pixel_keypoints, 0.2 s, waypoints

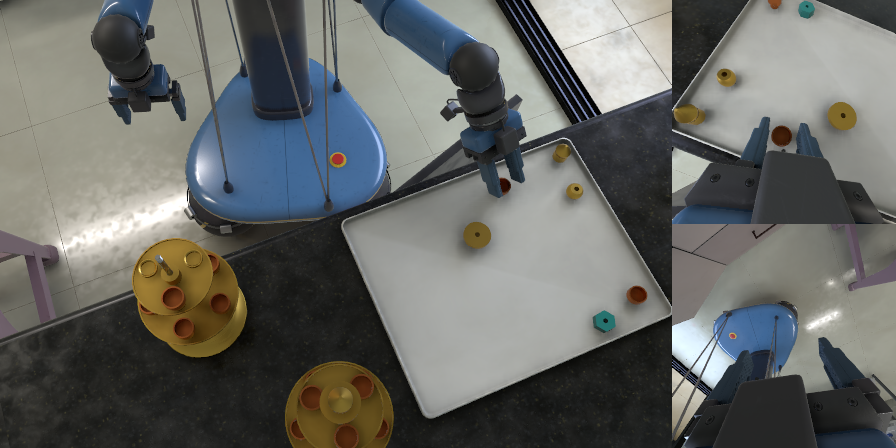R -346 -210 1225, 0 37 93, -100 7 -3, 94. L 297 -74 1126, 36 78 52, -83 52 -21, 40. Base. Camera 1062, 0 -37 -93

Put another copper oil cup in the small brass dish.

L650353509 B500500500
